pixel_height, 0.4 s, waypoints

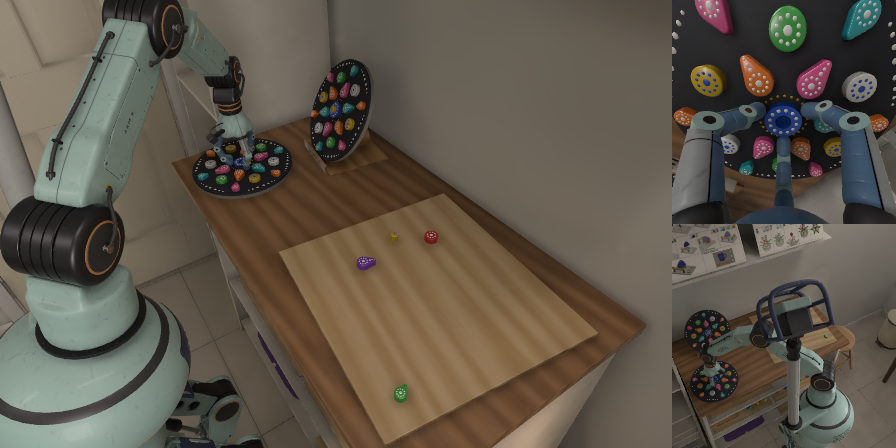R -296 691 1074, 0 100 0, -55 0 84, 47, tips 0 -32 146, 27 15 146, -27 15 146. Base. Camera 721, -3 66 75, 100 5 0

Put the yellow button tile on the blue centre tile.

R240153051500500500492t500507498i492496497m509495497 B500500500
